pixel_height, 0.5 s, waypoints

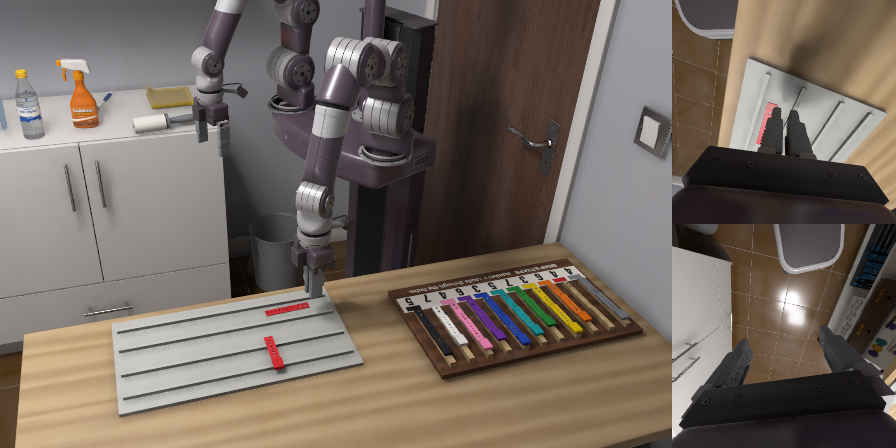R -299 772 1620, -1 100 0, 65 1 -76, 94. L -18 883 1152, 1 100 0, 48 0 -88, 11. Base. Camera 950, 2 53 85, 100 -3 0

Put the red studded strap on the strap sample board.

R212143178 L287294046499517502500
